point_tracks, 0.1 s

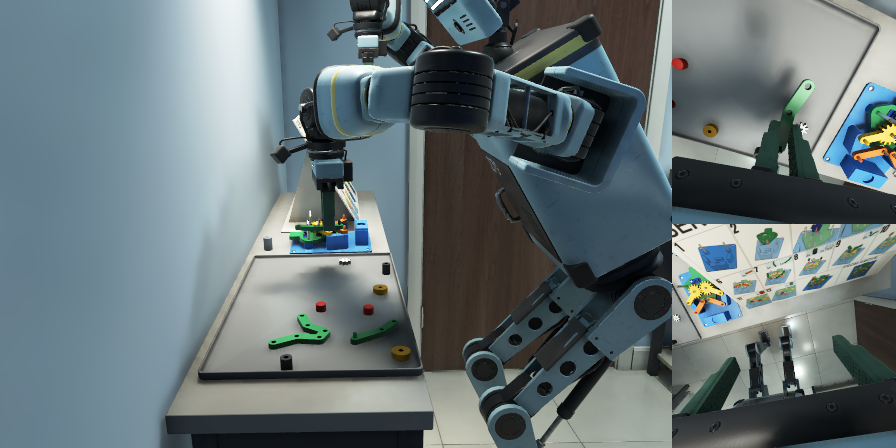R 79 -328 1312, 3 96 27, 5 -27 96, 110. L -14 -2 986, 3 96 27, -12 -27 96, 12. Base. Camera 1181, -3 -96 -27
0: (366.9, 36.6, 1.280)
1: (367.7, 89.2, 1.250)
2: (367.3, 87.8, 1.375)
10: (325.3, 156.6, 0.954)
11: (326.6, 219.4, 1.002)
12: (328.4, 224.0, 0.971)
base: (0.000, 0.000, 0.000)

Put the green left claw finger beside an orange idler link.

0: (366.9, 36.4, 1.280)
1: (367.7, 89.1, 1.250)
2: (367.3, 87.6, 1.375)
10: (335.4, 151.9, 1.008)
11: (335.5, 212.6, 1.050)
12: (338.9, 215.0, 1.031)
